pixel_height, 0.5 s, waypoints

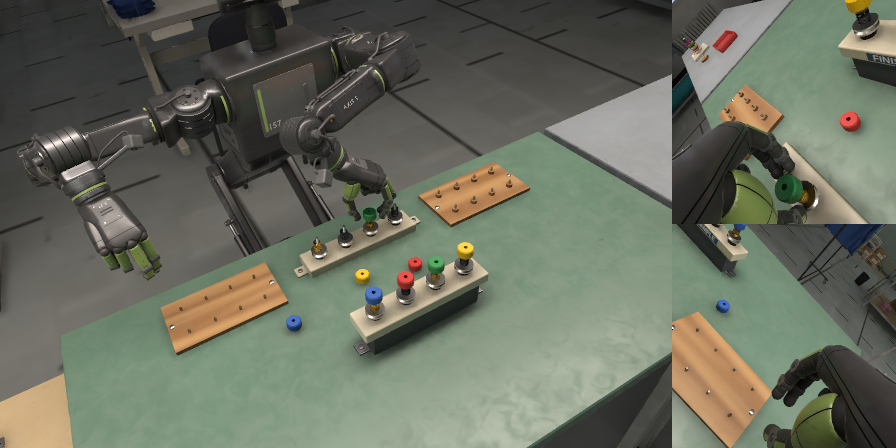R -392 596 595, -1 100 1, 67 1 -74, 25, tips 15 27 125, 23 66 125, 6 67 125, -10 41 66, -21 38 59. L 1 663 760, 1 100 0, -99 1 -17, 35, tips 15 -22 124, 24 -71 125, 6 -72 125, -10 -40 66, -22 -39 60. Base. Camera 743, -7 67 74, 100 10 0

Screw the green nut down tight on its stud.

R144262147t500500500i500500500m500501500r500500500l500500500 L368212080500445500473t500492500i500509500m500509500r500500500l500500500 B500500500
